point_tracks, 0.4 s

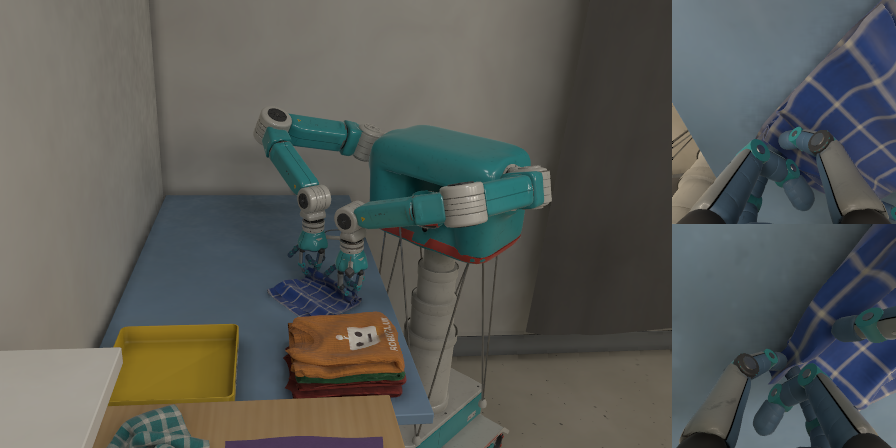R -67 132 1647, -4 93 37, -75 21 -63, 2, tips 0 -6 122, -17 0 79, 0 10 123, -98 0 106. L 37 179 1541, -1 92 40, -76 25 -60, 0, tips 0 3 120, -17 0 79, 0 -10 123, -98 0 106. Base. Camera 786, 4 -92 -38
0: (312.1, 230.5, 1.603)
1: (313.8, 269.6, 1.654)
2: (307.7, 271.6, 1.640)
3: (0.000, -0.006, 0.122)
4: (-0.017, 0.000, 0.079)
5: (0.000, 0.010, 0.123)
6: (-0.098, 0.000, 0.106)
10: (350.6, 250.5, 1.494)
11: (346.6, 293.5, 1.535)
12: (352.3, 291.0, 1.547)
13: (0.000, 0.003, 0.120)
14: (-0.017, 0.000, 0.079)
15: (0.000, -0.010, 0.123)
16: (-0.098, 0.000, 0.106)
base: (0.000, 0.000, 0.000)

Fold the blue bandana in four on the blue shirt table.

0: (308.3, 237.7, 1.602)
1: (308.8, 277.0, 1.650)
2: (303.2, 278.8, 1.637)
3: (0.000, 0.000, 0.118)
4: (-0.017, 0.000, 0.080)
5: (0.000, 0.002, 0.119)
10: (345.5, 258.8, 1.490)
11: (341.8, 301.5, 1.532)
12: (347.5, 298.9, 1.544)
13: (0.000, 0.000, 0.119)
15: (0.000, -0.001, 0.119)
